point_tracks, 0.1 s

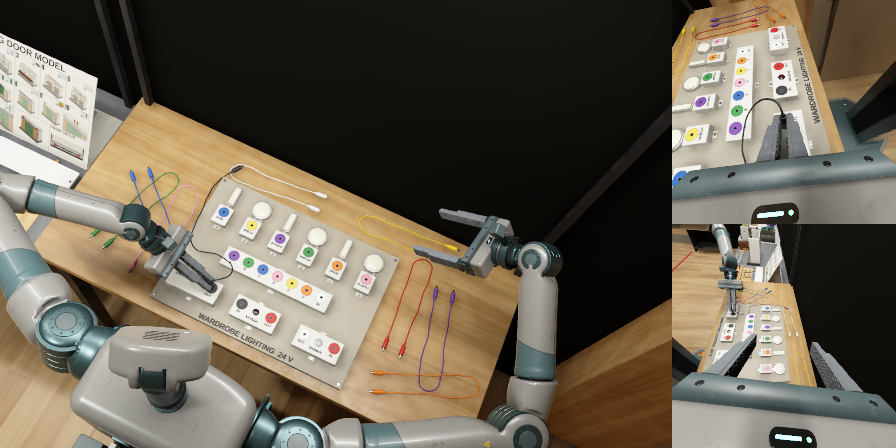R 215 18 1527, -72 -21 66, 57 -72 40, 100. L -328 149 1755, 56 59 59, -42 81 -42, 11. Base. Camera 1751, 11 -42 -90
0: (478.3, 243.6, 1.448)
1: (417.6, 251.1, 1.503)
2: (445.4, 211.9, 1.550)
10: (173.9, 255.0, 1.685)
11: (203.5, 286.6, 1.748)
12: (209.5, 276.5, 1.761)
base: (0.000, 0.000, 0.000)

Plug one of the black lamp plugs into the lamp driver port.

0: (478.4, 243.2, 1.449)
1: (417.8, 250.7, 1.504)
2: (445.5, 211.6, 1.551)
10: (174.8, 257.1, 1.696)
11: (204.7, 286.6, 1.764)
12: (208.5, 280.0, 1.772)
base: (0.000, 0.000, -0.001)
